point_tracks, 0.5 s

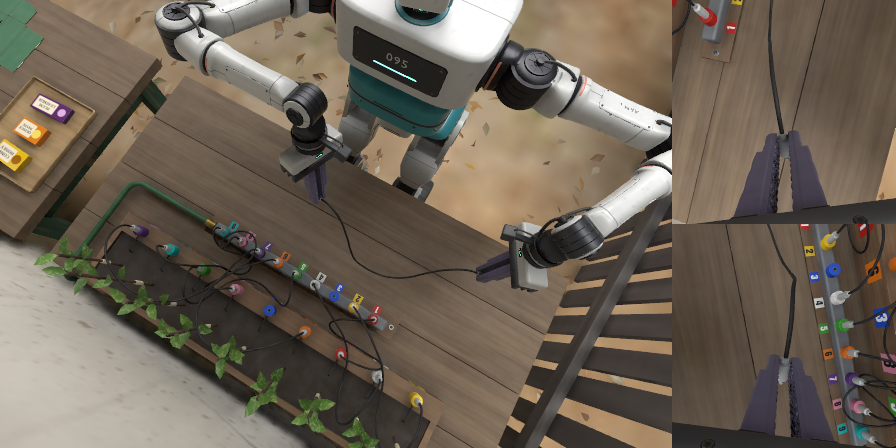R -43 -68 872, 4 54 84, -75 57 -33, 11. L 344 117 872, -27 36 89, 13 -90 41, 11. Base. Camera 1040, -2 -24 -97
0: (311.9, 158.7, 0.771)
1: (321.7, 190.3, 0.878)
2: (311.4, 197.6, 0.867)
10: (518.6, 258.8, 0.765)
11: (482.2, 266.6, 0.879)
12: (482.6, 279.5, 0.866)
base: (0.000, 0.000, 0.000)

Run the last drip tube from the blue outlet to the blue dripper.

0: (285.1, 174.5, 0.758)
1: (301.9, 217.8, 0.837)
2: (293.6, 221.4, 0.832)
10: (487.8, 261.6, 0.769)
11: (442.0, 272.4, 0.863)
12: (443.6, 281.1, 0.854)
